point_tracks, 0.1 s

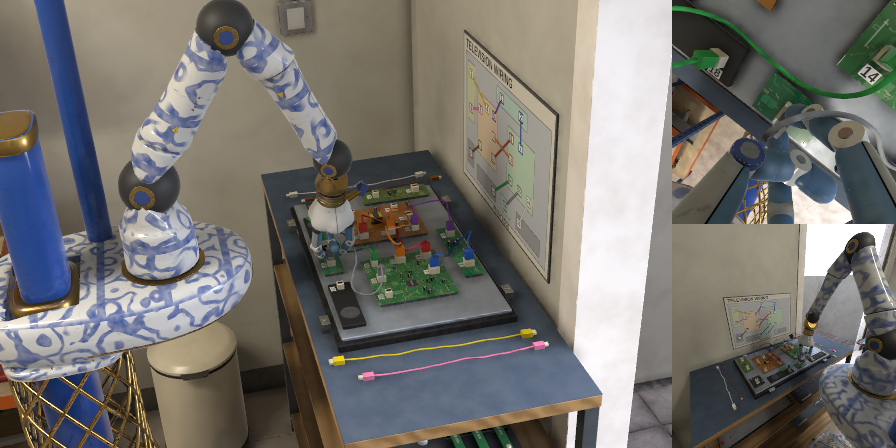R -12 54 1919, -2 70 71, 28 69 -67, 20, tips 0 28 102, 13 2 149, -12 2 150. Base. Camera 1053, -6 -87 -49
0: (330.2, 207.9, 1.833)
1: (326.3, 242.6, 1.932)
2: (331.8, 256.4, 1.906)
3: (0.000, 0.028, 0.102)
4: (0.013, 0.002, 0.149)
5: (-0.012, 0.002, 0.150)
base: (0.000, 0.000, 0.000)

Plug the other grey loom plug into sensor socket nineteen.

0: (326.6, 201.8, 1.853)
1: (327.3, 246.6, 1.932)
2: (330.6, 253.6, 1.912)
3: (0.000, 0.028, 0.101)
4: (0.001, 0.002, 0.145)
5: (-0.002, 0.004, 0.146)
